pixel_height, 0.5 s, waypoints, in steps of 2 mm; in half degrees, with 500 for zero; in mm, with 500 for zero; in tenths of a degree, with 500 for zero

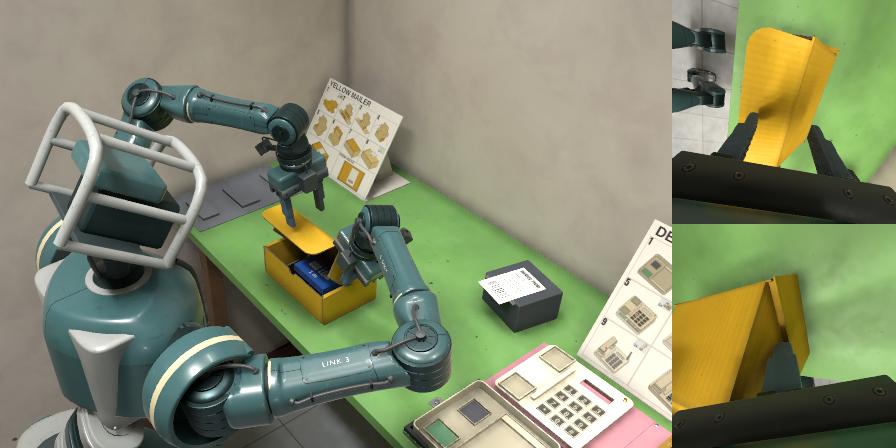R 20 896 1091, -26 90 34, 55 43 -72, 0. L -65 786 1169, 12 99 8, 78 -14 61, 62. Base. Camera 1816, 0 57 82, 100 0 0

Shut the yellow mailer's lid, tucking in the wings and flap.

R342287450500501500501 L305217508500501501500 B500500500
